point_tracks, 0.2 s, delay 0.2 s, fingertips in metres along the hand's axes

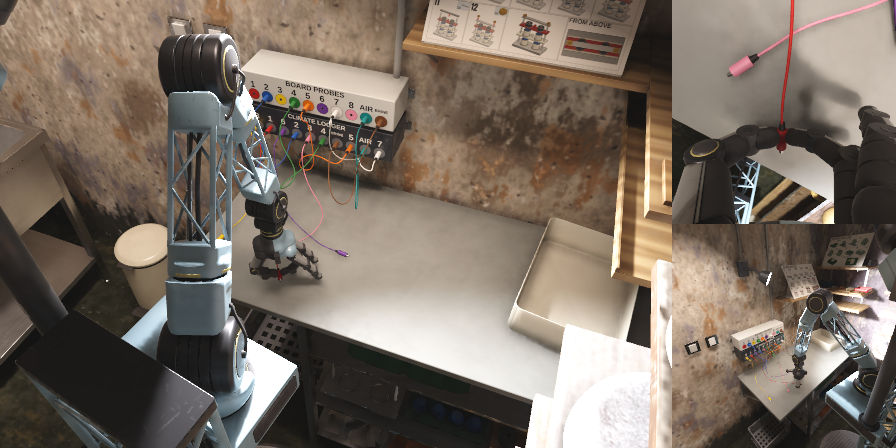R -157 142 1543, 5 69 72, 97 -20 12, 5, tips 0 -17 156, 30 104 173, 0 11 159, -30 103 172. Base. Camera 1239, -2 -70 -72
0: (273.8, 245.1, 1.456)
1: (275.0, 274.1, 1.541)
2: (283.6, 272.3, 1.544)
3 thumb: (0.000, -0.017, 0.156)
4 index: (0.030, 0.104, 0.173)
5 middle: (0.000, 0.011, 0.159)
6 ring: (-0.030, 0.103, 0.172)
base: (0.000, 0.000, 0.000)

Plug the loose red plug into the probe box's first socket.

0: (256.9, 214.7, 1.415)
1: (261.3, 248.6, 1.493)
2: (267.2, 244.9, 1.502)
3 thumb: (0.000, -0.001, 0.147)
4 index: (0.030, 0.097, 0.176)
5 middle: (0.000, -0.016, 0.141)
6 ring: (-0.030, 0.096, 0.176)
